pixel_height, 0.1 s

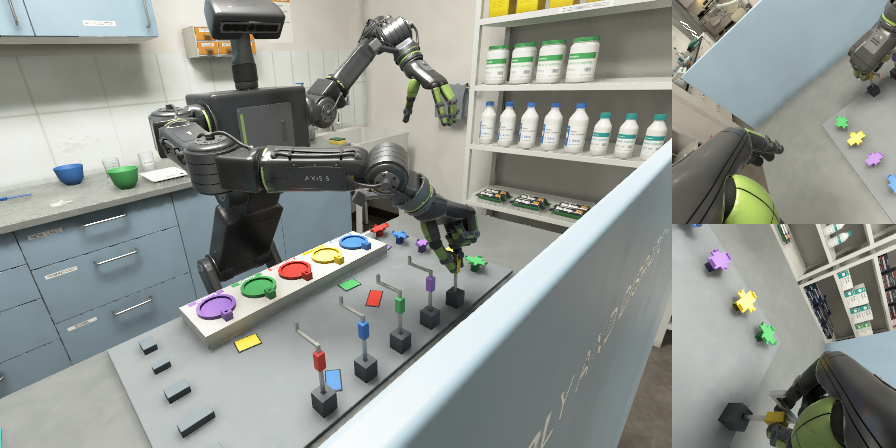R 194 329 572, 29 90 -32, 74 0 67, 1, tips 15 34 124, 16 55 125, 6 44 69, -10 40 61, -21 40 55. L 211 124 921, 0 100 0, -67 0 75, 96, tips 15 12 123, 21 -106 124, 4 -106 125, -13 -107 122, -28 -104 102. Base. Camera 423, -2 39 92, 100 6 0

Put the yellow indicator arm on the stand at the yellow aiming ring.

R455261095500500500499t501513496i502487495m500500498r500500498l500500499 L424118300500500500500
